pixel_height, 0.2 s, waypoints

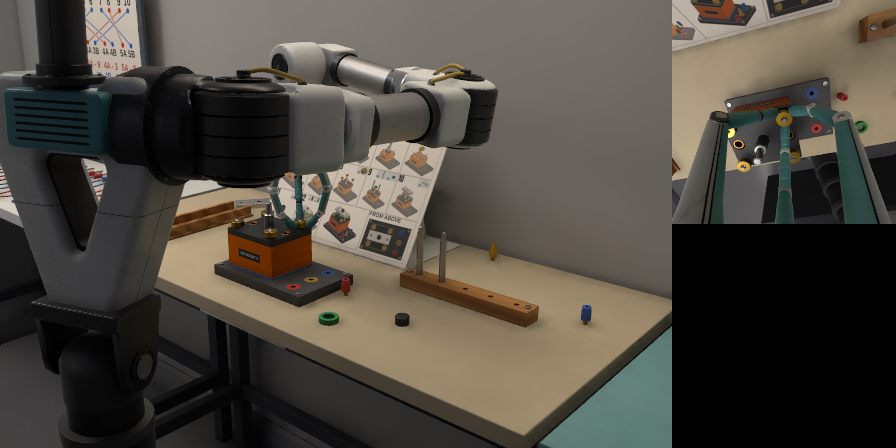R -71 425 1328, 0 100 -1, 8 -1 -100, 18, tips 0 -15 197, 15 5 198, -12 9 198. Base. Camera 532, 0 31 95, 100 1 0

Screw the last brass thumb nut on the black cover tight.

R300221107500526500485t500518494i472488488m523482488 B500500500
